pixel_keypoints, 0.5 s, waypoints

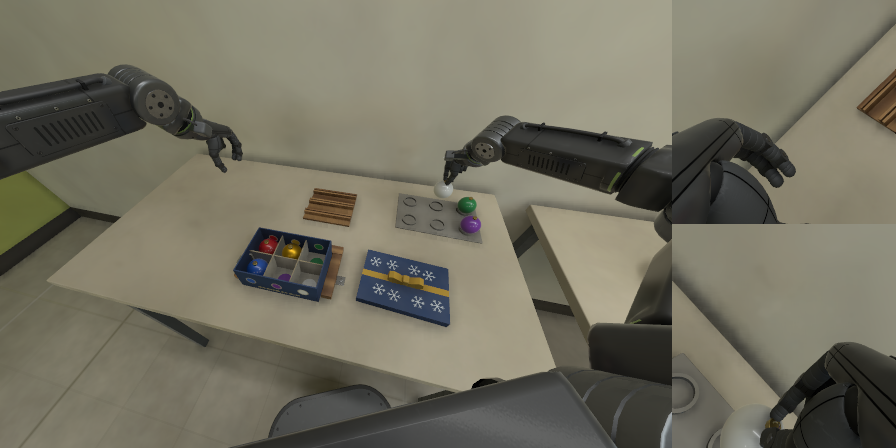R 325 -130 656, 0 66 75, 8 -75 66, 1, tips 13 29 104, 13 48 106, 5 37 58, -8 34 52, -17 33 47. L -254 -149 538, 0 66 75, -29 72 -63, 38, tips 13 -14 104, 20 -64 105, 5 -64 105, -8 -34 56, -18 -33 50. Base. Camera 526, 0 -66 -75

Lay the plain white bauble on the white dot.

R598384380583449400582444393t500508498i502492497m500500497r500501498l500500498 L372329500386417496402396504t500500500i500500500m500501500r500500501l500500500 B500500500
